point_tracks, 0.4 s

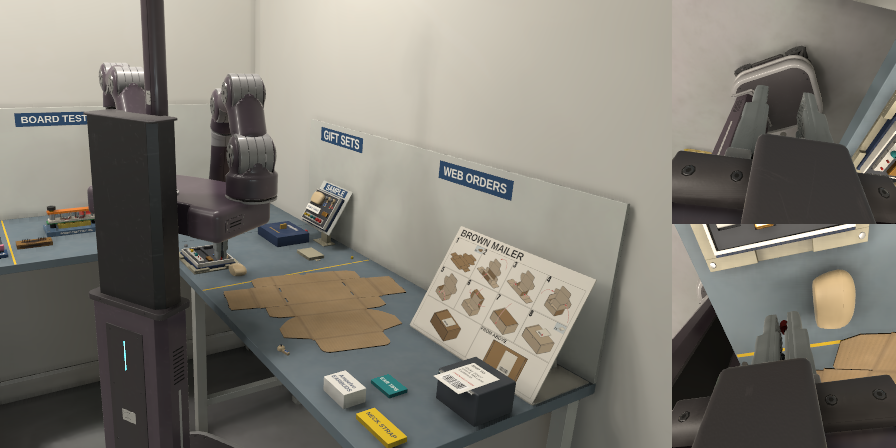R -361 95 1911, -5 95 29, 85 -12 52, 8. L -677 39 1973, -4 96 29, 85 -12 51, 30. Base. Camera 742, 4 -95 -29
0: (219.3, 216.5, 1.875)
1: (215.3, 253.9, 1.903)
2: (223.8, 252.6, 1.918)
10: (123.0, 199.1, 1.938)
11: (133.0, 234.1, 1.985)
12: (117.1, 236.1, 1.960)
base: (0.000, 0.000, 0.000)

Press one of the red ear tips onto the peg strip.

0: (216.7, 215.1, 1.882)
1: (213.1, 252.4, 1.911)
2: (220.9, 251.2, 1.924)
10: (123.2, 199.1, 1.937)
11: (133.2, 234.2, 1.985)
12: (117.3, 236.1, 1.959)
